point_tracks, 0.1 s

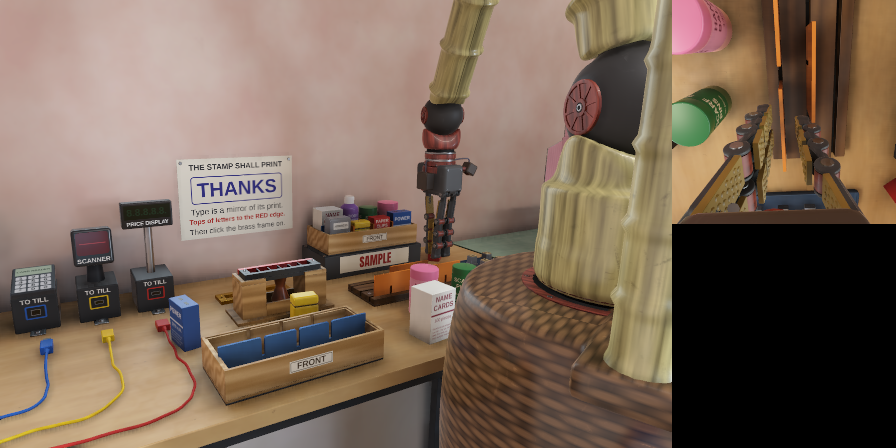R 215 49 1049, -1 97 22, -48 -20 85, 22. Camera 1179, 1 -98 -22
0: (437.3, 190.7, 1.022)
1: (440.8, 247.9, 1.031)
2: (428.1, 243.2, 1.067)

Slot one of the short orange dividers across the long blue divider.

0: (436.5, 190.7, 1.021)
1: (440.1, 247.9, 1.030)
2: (427.4, 243.3, 1.066)
